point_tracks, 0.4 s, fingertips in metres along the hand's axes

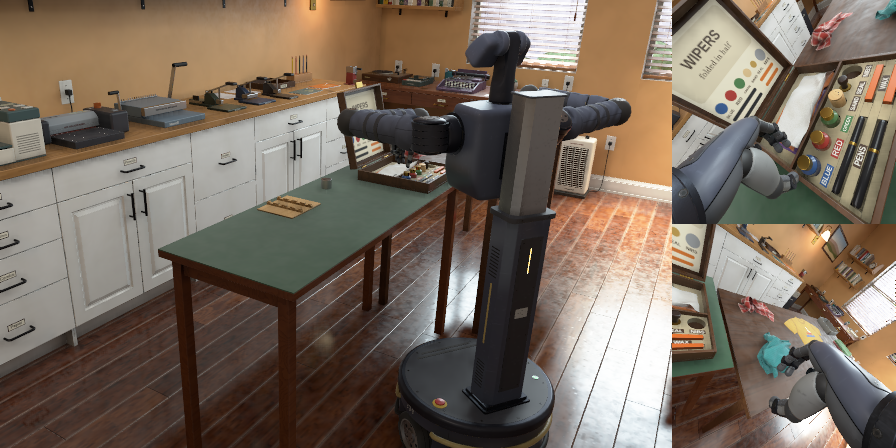R 667 -368 2422, -7 85 52, -23 -52 82, 39, tips 15 20 124, 24 74 126, 7 74 125, -10 40 66, -21 39 59. L 266 -240 2337, -3 93 38, 40 36 -84, 38, tips 15 -20 124, 24 -74 125, 6 -74 125, -10 -40 66, -22 -39 59. Base. Camera 1510, 3 -93 -37
0: (507.2, 103.0, 2.359)
1: (504.2, 134.4, 2.397)
2: (497.5, 128.6, 2.446)
3 thumb: (0.015, 0.020, 0.124)
4 index: (0.024, 0.074, 0.126)
5 middle: (0.007, 0.074, 0.125)
6 ring: (-0.010, 0.040, 0.066)
7 little: (-0.021, 0.039, 0.059)
10: (405.8, 130.9, 2.292)
11: (407.2, 163.3, 2.312)
12: (399.8, 159.3, 2.361)
13 thumb: (0.015, -0.020, 0.124)
14 index: (0.024, -0.074, 0.125)
15 middle: (0.006, -0.074, 0.125)
16 ring: (-0.010, -0.040, 0.066)
17 little: (-0.022, -0.039, 0.059)
base: (0.000, 0.000, 0.000)

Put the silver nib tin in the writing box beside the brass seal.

0: (507.1, 103.0, 2.359)
1: (504.1, 134.4, 2.397)
2: (497.4, 128.6, 2.446)
5 middle: (0.006, 0.074, 0.125)
7 little: (-0.022, 0.039, 0.059)
10: (389.0, 128.0, 2.280)
11: (391.6, 160.9, 2.297)
12: (382.7, 156.6, 2.351)
13 thumb: (0.015, -0.017, 0.124)
14 index: (0.024, -0.077, 0.125)
15 middle: (0.006, -0.077, 0.125)
17 little: (-0.021, -0.039, 0.059)
base: (0.000, 0.000, -0.001)
